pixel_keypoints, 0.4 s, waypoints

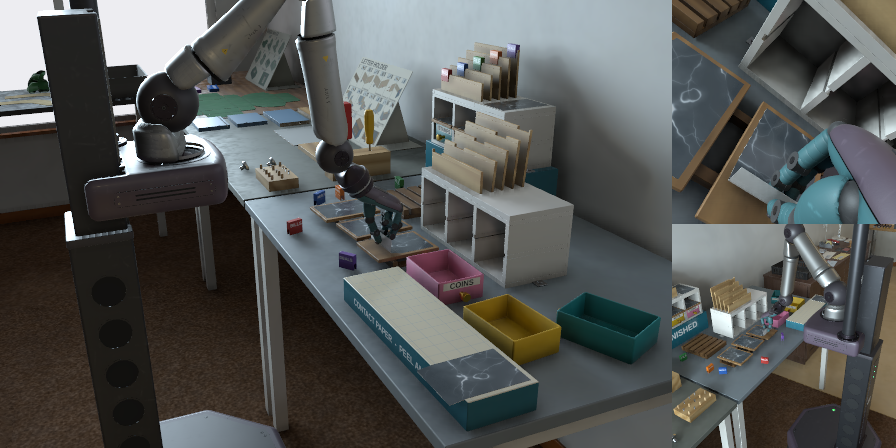R 100 29 1517, 2 93 37, 92 -16 35, 0, tips 15 40 124, 23 52 126, 6 52 124, -10 43 56, -22 41 51. Base. Camera 630, -3 -93 -36

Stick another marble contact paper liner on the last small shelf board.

R544448502540525502548523502t500507498i499497499m500497499r500500500l501500500 B500501500
